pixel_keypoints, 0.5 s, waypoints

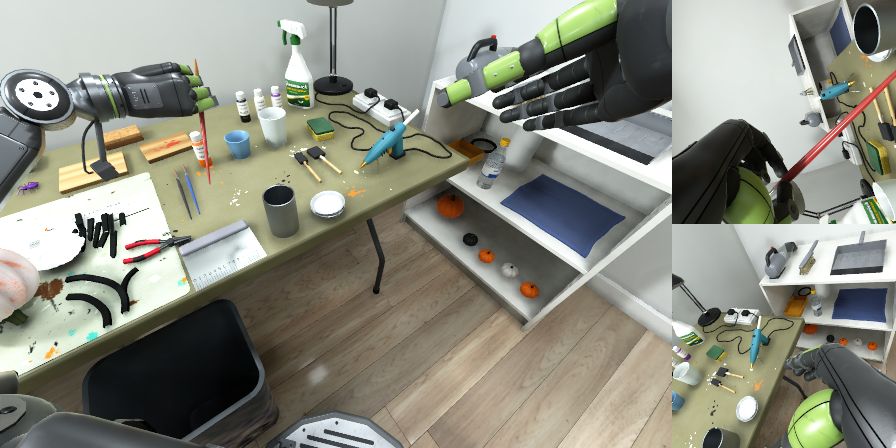R 134 -121 259, -64 7 77, 71 -33 62, 96, tips 15 -12 123, 21 106 124, 4 106 125, -13 107 122, -28 104 102. L -249 -233 530, 18 -46 87, -98 -3 19, 0, tips 17 -36 106, 19 -55 107, 6 -44 68, -10 -42 60, -22 -41 54. Camera 494, 0 -68 -74

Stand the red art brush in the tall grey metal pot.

R851172502617307502665298501 L406356484441315446451318443t500498499i500502499m500500500r500500500l500500500
